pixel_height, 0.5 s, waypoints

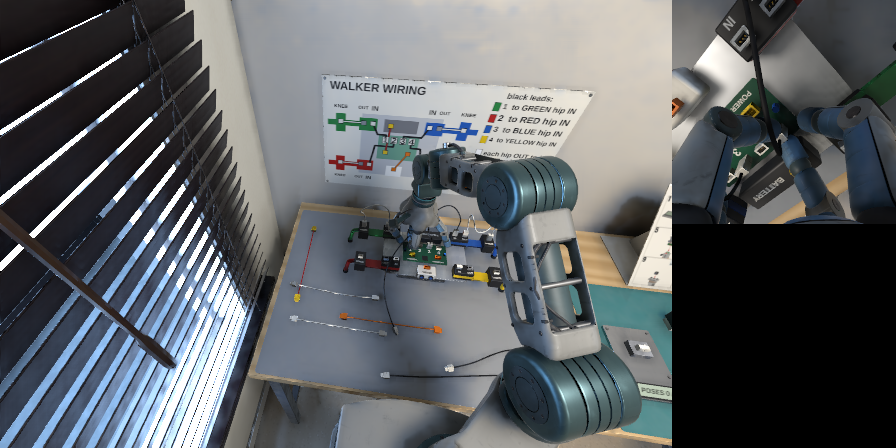R 220 714 575, 0 100 0, 14 -1 99, 4, tips 0 -17 156, 30 0 158, 0 6 157, -101 0 154. Base. Camera 806, 0 75 66, 100 0 0

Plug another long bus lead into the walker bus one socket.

R411239090499500500516t500494500i501500500m500511503r500500500 B500500500
